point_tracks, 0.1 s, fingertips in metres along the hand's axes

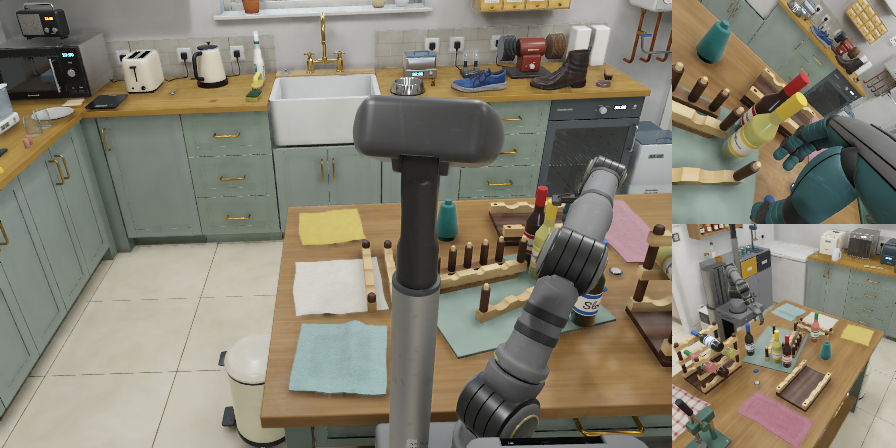R 534 13 1244, 4 86 51, 20 -51 84, 42, tips 12 12 104, 20 67 106, 6 66 106. Base. Camera 908, -4 -86 -51
0: (580.1, 181.5, 1.183)
1: (572.3, 236.0, 1.219)
2: (568.0, 221.9, 1.270)
3 thumb: (0.012, 0.012, 0.104)
4 index: (0.020, 0.067, 0.106)
5 middle: (0.006, 0.066, 0.106)
base: (0.000, 0.000, 0.000)

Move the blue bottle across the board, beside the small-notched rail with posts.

0: (607.5, 172.0, 1.139)
1: (597.0, 228.8, 1.175)
2: (594.9, 214.8, 1.225)
